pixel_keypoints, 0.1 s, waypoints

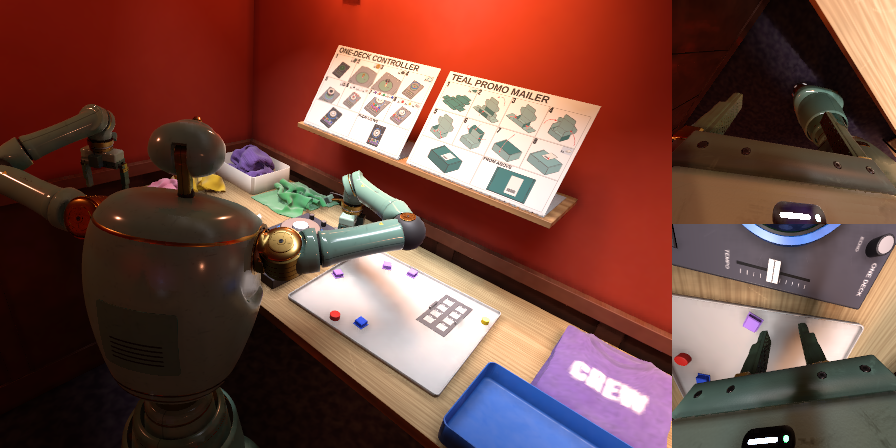R 34 63 1396, -12 86 49, 29 -44 85, 40. L -712 -119 1331, -11 86 49, 98 19 -10, 110. Base. Camera 826, 11 -86 -49

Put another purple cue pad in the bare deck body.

R537486511531541510534527510 L267387500292447500253436500 B500500500
